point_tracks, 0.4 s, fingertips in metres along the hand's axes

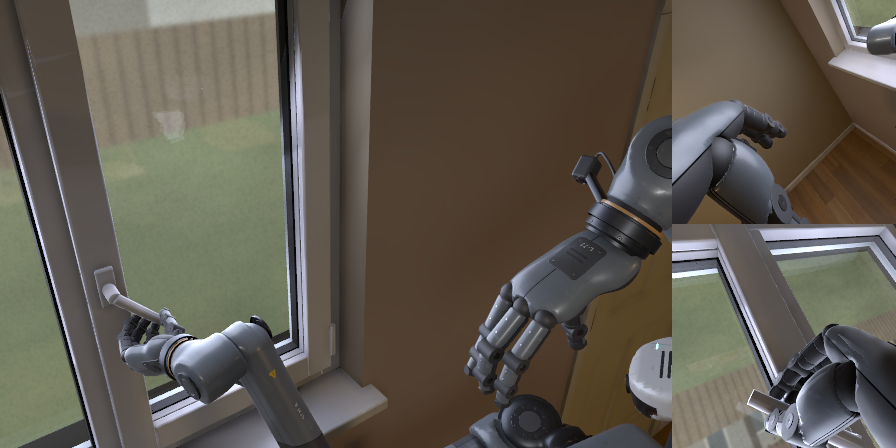R -295 163 1009, -26 -54 80, -81 58 13, 11, tips 16 28 124, 24 54 125, 6 56 124, -13 57 121. L 192 129 607, -1 87 49, 91 -20 37, 96, tips 17 13 122, 29 -106 124, 6 -107 125, -18 -107 121. Camera 2280, 0 -87 -49
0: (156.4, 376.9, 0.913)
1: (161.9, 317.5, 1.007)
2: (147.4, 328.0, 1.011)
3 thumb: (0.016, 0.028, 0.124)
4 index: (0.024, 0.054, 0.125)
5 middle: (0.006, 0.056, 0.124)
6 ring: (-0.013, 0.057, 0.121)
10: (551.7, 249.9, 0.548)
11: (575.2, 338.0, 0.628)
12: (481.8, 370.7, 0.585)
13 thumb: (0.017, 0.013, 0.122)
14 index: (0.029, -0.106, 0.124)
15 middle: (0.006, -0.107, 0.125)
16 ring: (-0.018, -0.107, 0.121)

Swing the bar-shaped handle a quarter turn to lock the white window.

0: (130.1, 390.6, 0.895)
1: (137.3, 338.1, 0.999)
2: (125.7, 343.3, 0.997)
3 thumb: (0.025, 0.071, 0.103)
4 index: (0.022, 0.034, 0.115)
5 middle: (0.006, 0.049, 0.120)
6 ring: (-0.013, 0.050, 0.118)
10: (551.4, 247.7, 0.550)
11: (574.9, 335.9, 0.629)
12: (481.7, 368.3, 0.587)
